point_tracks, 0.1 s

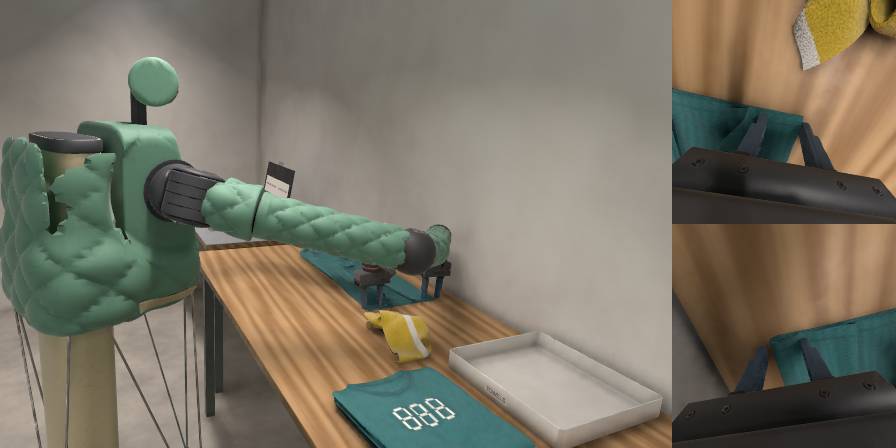R 331 247 1765, -9 97 21, -89 1 -45, 45. L 117 264 1657, 0 97 25, -90 11 -42, 45. Base. Camera 644, 5 -97 -23
0: (434.2, 260.8, 1.740)
1: (437.1, 293.0, 1.780)
2: (422.0, 294.4, 1.750)
10: (371.2, 268.7, 1.627)
11: (362.1, 305.0, 1.643)
12: (379.2, 301.5, 1.670)
base: (0.000, 0.000, 0.000)

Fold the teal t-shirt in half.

0: (434.1, 261.1, 1.740)
1: (437.1, 293.3, 1.779)
2: (422.0, 294.7, 1.750)
10: (371.4, 267.8, 1.626)
11: (362.2, 304.2, 1.642)
12: (379.4, 300.7, 1.669)
